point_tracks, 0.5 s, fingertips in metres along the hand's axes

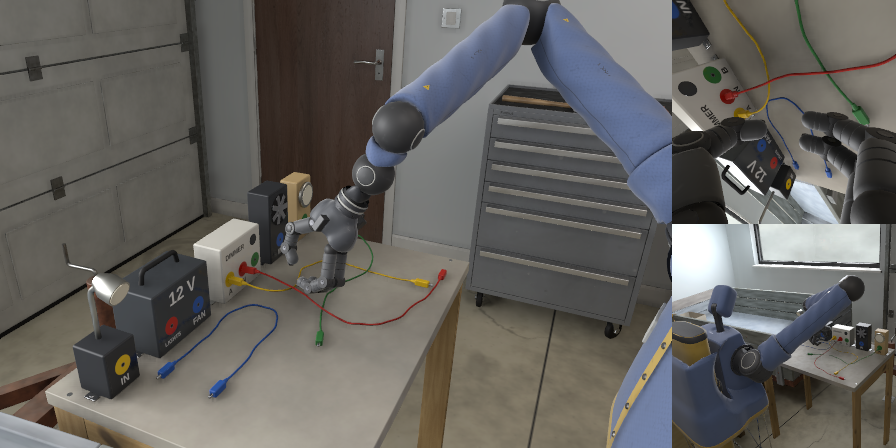R -76 99 1141, -55 72 43, 53 69 -49, 39, tips 0 -31 159, 15 30 160, -15 30 160. Base. Camera 667, 2 -91 -42
0: (329.5, 229.5, 1.090)
1: (289.8, 261.8, 1.156)
2: (304.4, 283.4, 1.127)
3 thumb: (0.000, -0.031, 0.159)
4 index: (0.015, 0.030, 0.160)
5 middle: (-0.015, 0.030, 0.160)
base: (0.000, 0.000, 0.000)

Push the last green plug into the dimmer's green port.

0: (323.2, 239.8, 1.055)
1: (298.9, 293.9, 1.098)
2: (328.6, 300.2, 1.094)
